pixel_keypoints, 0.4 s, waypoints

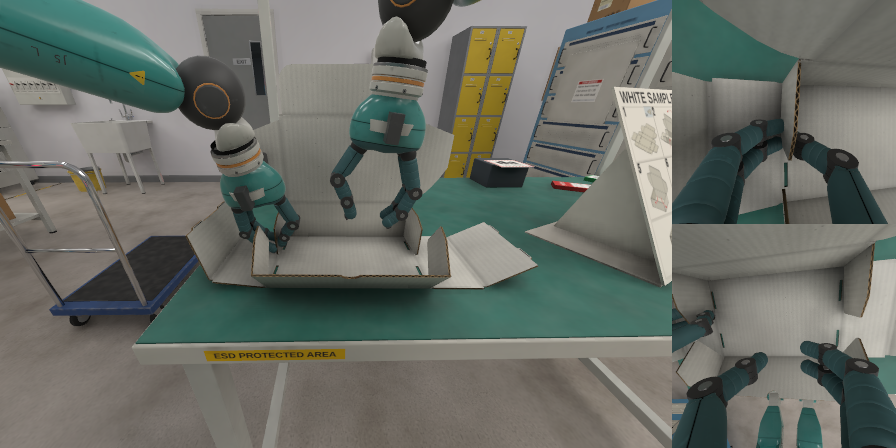R 48 -18 351, -13 87 47, 99 12 4, 35, tips 0 -27 146, 12 26 147, -12 26 147. L -102 28 428, 15 73 67, 99 -10 -12, 0, tips 0 7 145, 12 -6 144, -12 -7 146. Base. Head 0 26. Camera 240, 0 -90 -43

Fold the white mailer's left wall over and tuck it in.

R634316387548434387579461420t500500500i500499500m500500500 L415446518446530511435531510t500470480i500522489m500524487 B500500500
